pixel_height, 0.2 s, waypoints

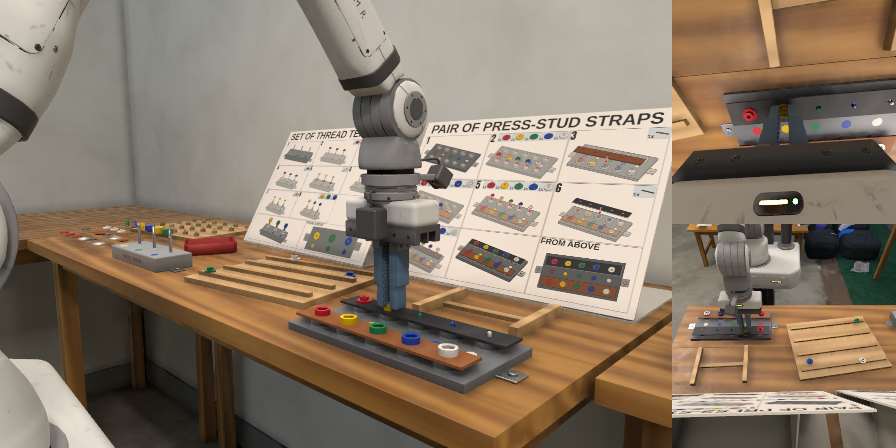R 65 177 632, 0 100 0, 68 0 -73, 10. Camera 212, 0 13 99, 100 2 0

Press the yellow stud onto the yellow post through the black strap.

R390297035500500501490
